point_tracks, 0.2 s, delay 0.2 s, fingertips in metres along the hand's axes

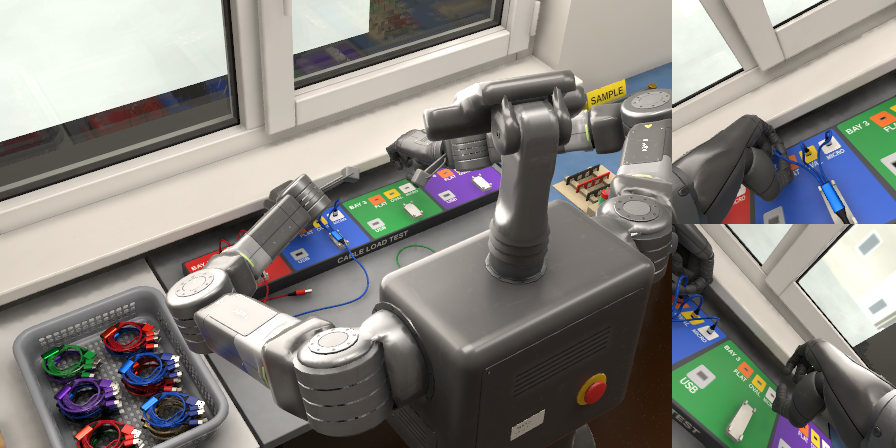R 135 -98 1722, -13 50 85, -65 -70 32, 5, tips 18 32 107, 18 62 108, 6 43 74, -10 40 66, -21 39 59. L -64 -5 1679, 15 56 81, 51 66 -55, 0, tips 18 -39 104, 19 -51 106, 7 -44 63, -10 -41 57, -22 -41 52. Base. Camera 1160, 0 -75 -67
0: (415.9, 137.8, 1.619)
1: (407.7, 177.9, 1.718)
2: (399.1, 169.1, 1.726)
3 thumb: (0.018, 0.032, 0.107)
4 index: (0.018, 0.062, 0.108)
5 middle: (0.006, 0.043, 0.074)
6 ring: (-0.010, 0.040, 0.066)
7 little: (-0.021, 0.039, 0.059)
10: (289.2, 182.8, 1.582)
11: (304.0, 223.6, 1.674)
12: (299.0, 216.8, 1.685)
13 thumb: (0.018, -0.039, 0.104)
14 index: (0.019, -0.051, 0.106)
15 middle: (0.007, -0.044, 0.063)
16 ring: (-0.010, -0.041, 0.057)
17 little: (-0.022, -0.041, 0.052)
base: (0.000, 0.000, 0.000)

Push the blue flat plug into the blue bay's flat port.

0: (415.7, 137.5, 1.620)
1: (407.6, 177.7, 1.718)
2: (399.0, 169.0, 1.726)
10: (288.3, 191.9, 1.592)
11: (303.0, 232.8, 1.682)
12: (297.8, 225.9, 1.694)
13 thumb: (0.020, -0.054, 0.097)
14 index: (0.022, -0.036, 0.097)
15 middle: (0.007, -0.045, 0.063)
16 ring: (-0.011, -0.042, 0.056)
17 little: (-0.021, -0.041, 0.052)
